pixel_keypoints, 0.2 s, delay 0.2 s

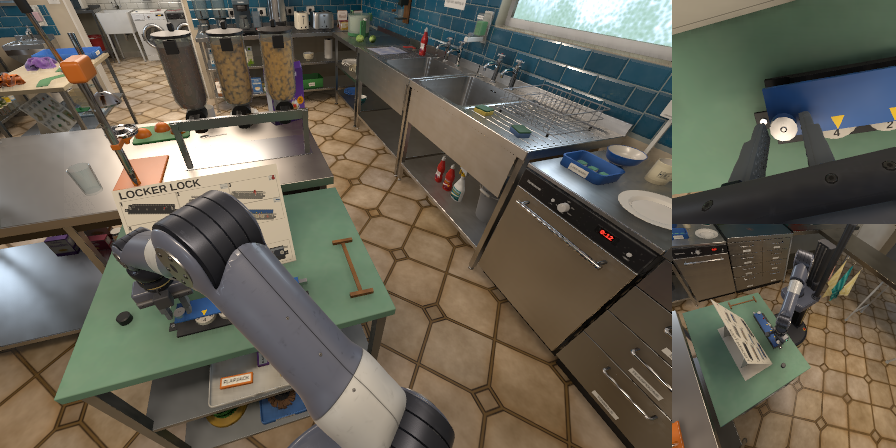R -392 217 718, -1 75 66, 92 -25 30, 33. Base. Camera 693, 0 -74 -67

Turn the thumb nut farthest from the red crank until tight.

R324584500334631504351623498
